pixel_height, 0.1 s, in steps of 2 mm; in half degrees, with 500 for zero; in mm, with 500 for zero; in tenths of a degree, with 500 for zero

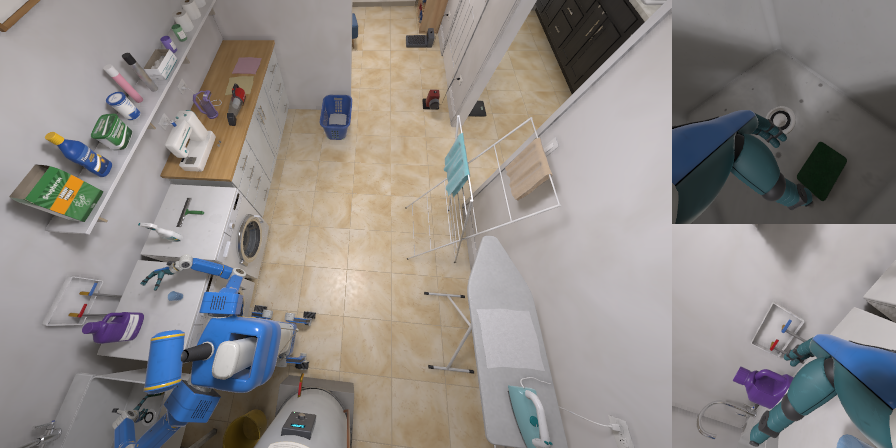R -1156 1289 171, -34 -15 -93, -93 21 31, 96, tips 15 -12 123, 21 106 124, 4 106 125. L -1299 1688 -509, -15 85 50, 23 -46 86, 78, tips 15 -1 124, 21 -94 126, 4 -93 125. Base. Camera 2363, -5 92 38, 100 5 0

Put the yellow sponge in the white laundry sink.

R149285537500500500500 L139408365499505508518t500513499i500490500m500487500 B500500500
